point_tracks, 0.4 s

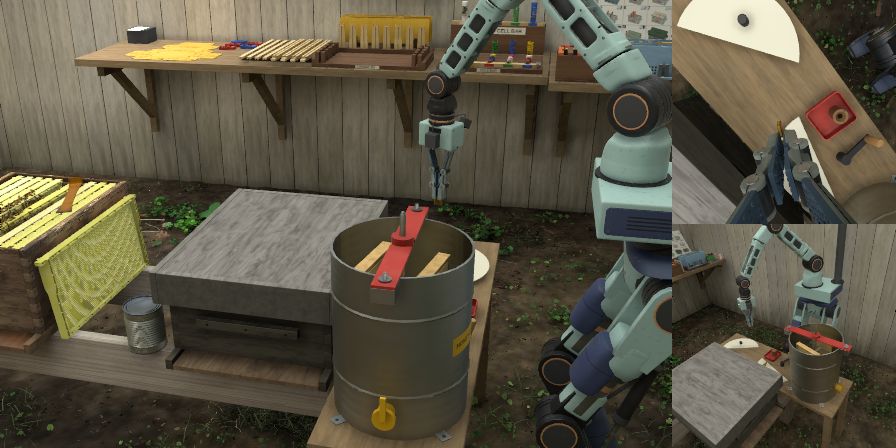R 262 -83 1950, 2 92 40, 78 24 -58, 3. Base. Camera 1000, -2 -92 -40
0: (439.8, 145.3, 1.902)
1: (434.3, 189.5, 1.956)
2: (442.0, 191.4, 1.943)
base: (0.000, 0.000, 0.000)

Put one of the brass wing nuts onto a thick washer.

0: (435.6, 129.4, 1.806)
1: (429.9, 177.4, 1.854)
2: (438.3, 177.7, 1.851)
